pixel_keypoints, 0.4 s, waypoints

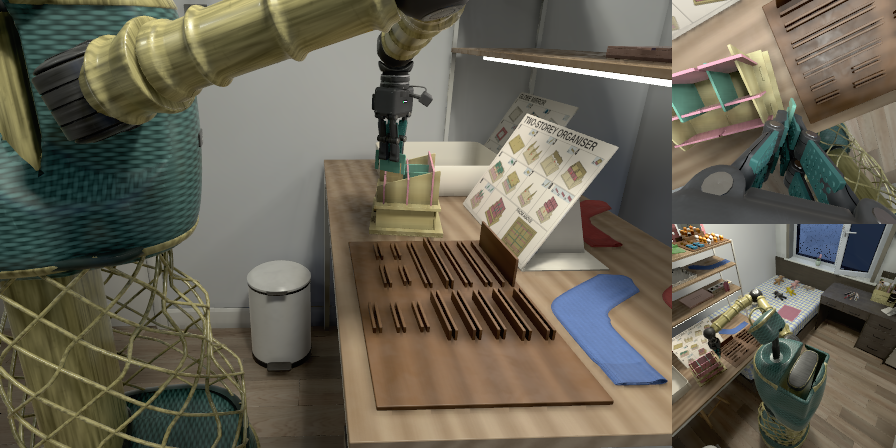R 127 -163 1102, -1 93 37, -62 28 -73, 3. Base. Camera 460, 1 -93 -37

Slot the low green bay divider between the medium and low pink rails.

R563296574560369571559372574 B500500500
